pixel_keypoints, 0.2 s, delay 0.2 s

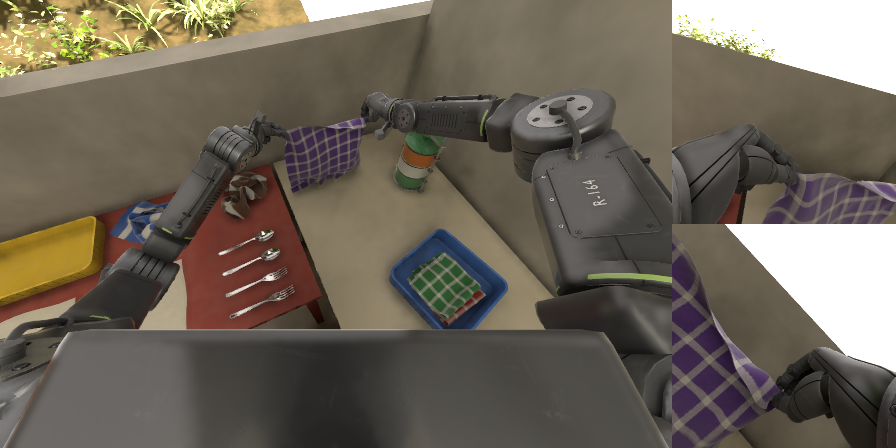R 95 -331 695, -21 2 98, -47 -88 -8, 0, tips 13 36 103, 20 45 105, 5 45 104, -8 36 47, -18 35 42. L -148 -249 615, 66 -13 74, 59 70 -40, 0, tips 13 -35 106, 21 -41 105, 6 -39 106, -8 -36 47, -18 -35 43. Base. Head 0 60. Camera 1492, 0 -50 -87

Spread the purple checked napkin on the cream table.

R548322513534360510531352512t501513494i498492497m500495498r500500501l500500500 L409369517452387513448379519t502473489i496511495m497511492r499501500l500500500 B500500500 E501500
